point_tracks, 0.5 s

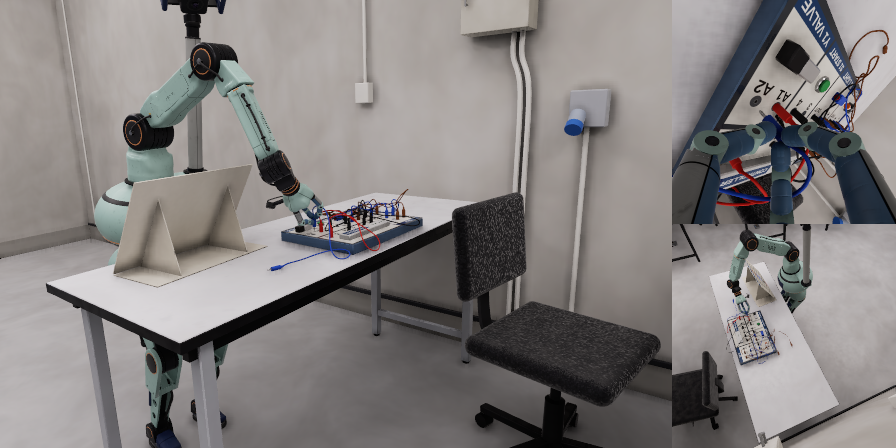R -73 -23 1533, 38 54 75, 36 -84 42, 7, tips 0 -17 146, 8 2 143, -9 2 143. Base. Camera 1174, -3 -97 -23
0: (295.0, 193.5, 1.443)
1: (310.4, 219.1, 1.527)
2: (313.5, 212.1, 1.538)
3: (0.000, -0.017, 0.146)
4: (0.008, 0.002, 0.143)
5: (-0.009, 0.002, 0.143)
base: (0.000, 0.000, 0.000)

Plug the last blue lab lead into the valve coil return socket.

0: (293.7, 196.0, 1.447)
1: (309.8, 220.5, 1.532)
2: (312.1, 215.2, 1.541)
3: (0.000, -0.018, 0.146)
4: (-0.002, 0.001, 0.138)
5: (0.001, 0.001, 0.138)
